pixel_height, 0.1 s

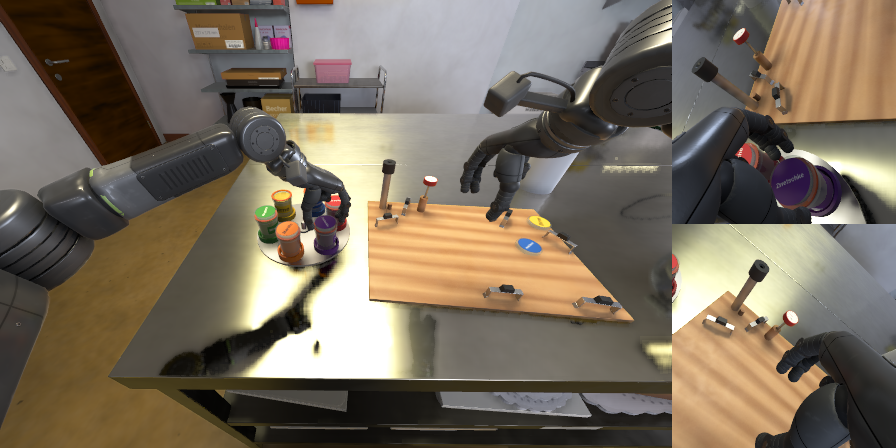R 237 218 321, 0 100 0, 0 0 100, 61, tips 15 9 124, 24 85 125, 6 84 125, -10 40 66, -21 39 59. L -21 324 396, 0 100 -3, -87 -1 -50, 55, tips 15 -10 124, 25 -80 125, 6 -81 126, -10 -43 56, -22 -41 51. Base. Head 0 30. Camera 416, 0 65 76, 100 0 0

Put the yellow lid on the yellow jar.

R481197198500500500501t500500500i500500500m500500500r500500500l500500500 L320208117500500500507t500502500i499495500m500496500r500502507l501502506 B500500500 E500499
